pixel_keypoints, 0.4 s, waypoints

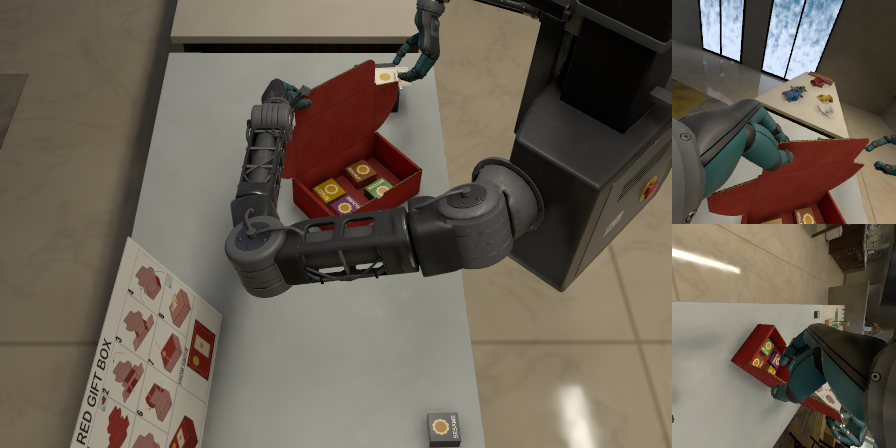R 157 -364 1823, -67 55 50, 42 84 -35, 33, tips 15 23 124, 21 71 125, 4 71 125, -12 72 122. L -68 -266 1671, 56 2 83, 62 65 -44, 0, tips 15 -38 124, 21 -50 126, 3 -50 124, -13 -49 122. Base. Camera 1416, 1 -64 -77

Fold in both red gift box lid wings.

R603216500t500500500i500500500m500499499r500500500 L449331492477332499473320495t504468484i497523488m502507496r501506497 B500500500
